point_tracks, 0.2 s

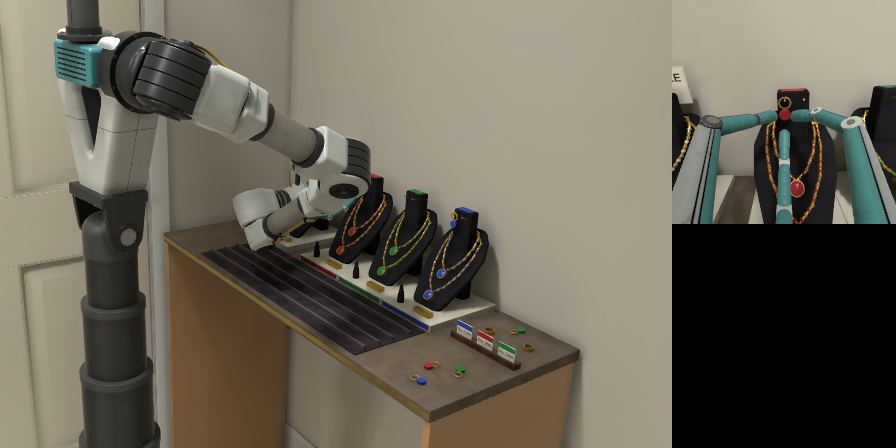R 43 -84 1933, 80 -16 57, 48 74 -47, 21, tips 0 -17 200, 15 9 200, -15 9 200. Base. Camera 722, 4 -95 -32
0: (312.8, 196.2, 1.864)
1: (348.2, 183.5, 1.943)
2: (356.3, 195.4, 1.923)
3: (0.000, -0.017, 0.200)
4: (0.015, 0.009, 0.200)
5: (-0.015, 0.009, 0.200)
base: (0.000, 0.000, 0.000)

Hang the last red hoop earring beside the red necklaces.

0: (309.6, 195.8, 1.845)
1: (345.4, 185.1, 1.926)
2: (353.2, 199.4, 1.906)
3: (0.000, -0.019, 0.200)
4: (0.017, 0.010, 0.200)
5: (-0.017, 0.010, 0.200)
